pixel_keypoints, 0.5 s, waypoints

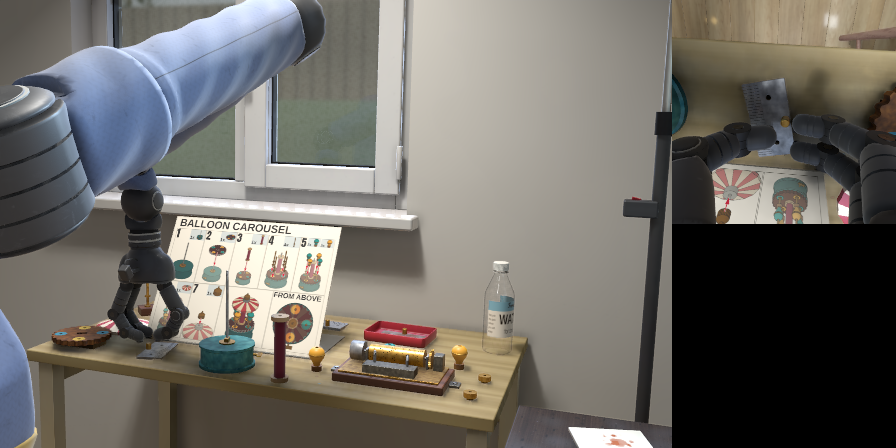R -351 218 1463, 4 99 11, -94 0 34, 14, tips 0 -19 159, 15 17 160, -15 17 160. Camera 446, 2 -99 -14

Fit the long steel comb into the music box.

R312586501324679500306677501t500500500i500500500m500500500
